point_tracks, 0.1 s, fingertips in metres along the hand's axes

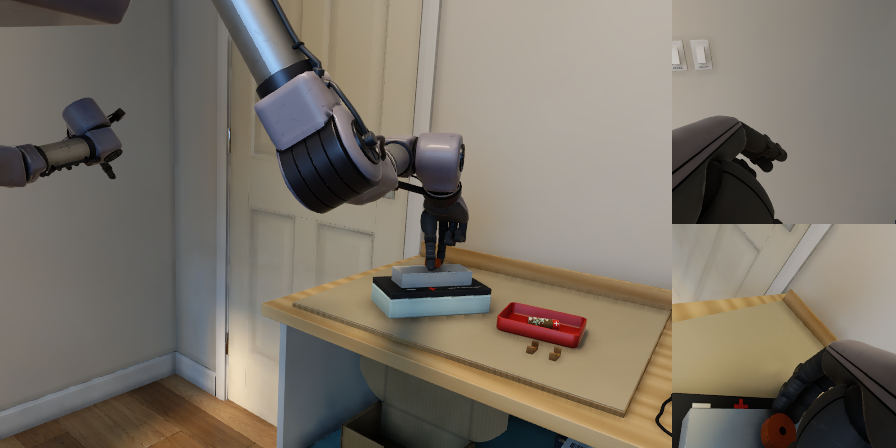R 180 66 986, -4 98 18, 32 -16 93, 34, tips 15 22 124, 23 71 125, 5 71 125, -11 40 65, -27 38 59. L -593 -141 1306, 5 65 76, 85 36 -37, 96, tips 15 12 123, 26 -105 124, 5 -106 125, -16 -106 122, -40 -102 103. Base. Camera 1151, 5 -98 -20
0: (436.4, 194.5, 0.965)
1: (429.6, 262.0, 0.961)
2: (434.0, 255.6, 1.011)
3 thumb: (0.015, 0.022, 0.124)
4 index: (0.023, 0.071, 0.125)
5 middle: (0.005, 0.071, 0.125)
6 ring: (-0.011, 0.040, 0.065)
7 little: (-0.027, 0.038, 0.059)
10: (72.6, 127.4, 1.215)
11: (109.9, 173.6, 1.284)
12: (77.7, 158.2, 1.328)
13 thumb: (0.015, 0.012, 0.123)
14 index: (0.026, -0.105, 0.124)
15 middle: (0.005, -0.106, 0.125)
16 ring: (-0.016, -0.106, 0.122)
17 little: (-0.040, -0.102, 0.103)
base: (0.000, 0.000, 0.000)

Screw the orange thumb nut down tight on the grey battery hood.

0: (437.2, 194.1, 0.964)
1: (437.0, 262.1, 0.960)
2: (426.9, 254.6, 1.013)
3 thumb: (0.014, 0.022, 0.124)
4 index: (0.022, 0.071, 0.125)
6 ring: (-0.012, 0.040, 0.065)
7 little: (-0.027, 0.037, 0.059)
10: (72.8, 127.4, 1.215)
11: (110.1, 173.5, 1.285)
12: (77.8, 158.2, 1.328)
